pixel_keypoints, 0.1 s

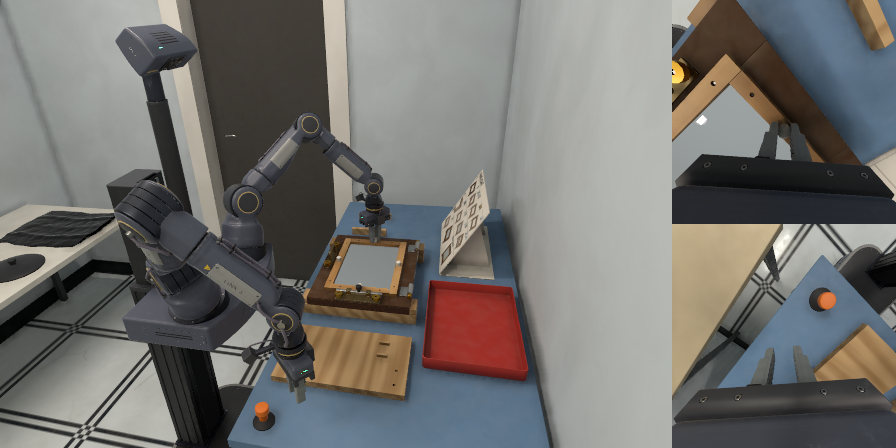R -86 368 962, 6 89 45, -51 -36 78, 26. L 151 55 1685, 6 89 45, 85 -28 44, 16. Base. Camera 907, -5 -89 -45

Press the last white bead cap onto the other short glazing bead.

R455686500 L537478500541518498535521501 B500500500
